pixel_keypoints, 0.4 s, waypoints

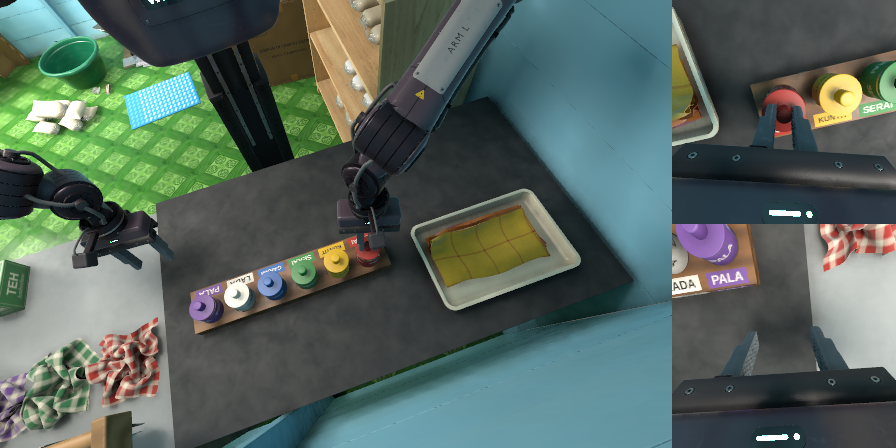R -394 75 644, 13 59 80, -96 27 -4, 60. L 67 42 624, 8 59 80, -100 4 7, 17. Base. Camera 693, -8 -42 -91

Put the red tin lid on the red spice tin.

R276502500335543500299558500 L531476510524530508538530509 B500500500
